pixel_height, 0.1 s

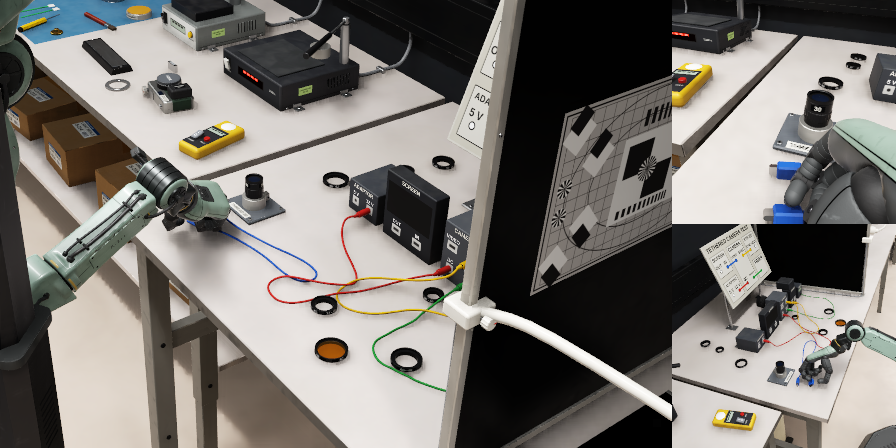R -236 1082 1625, -32 87 39, 81 3 58, 13, tips 22 33 128, 23 79 130, 8 52 90, -13 48 79. Base. Camera 1098, 3 55 83, 100 -5 0

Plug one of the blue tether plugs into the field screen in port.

R186222015500500500501t499499500i500499500m500500500r500500500 B500500500
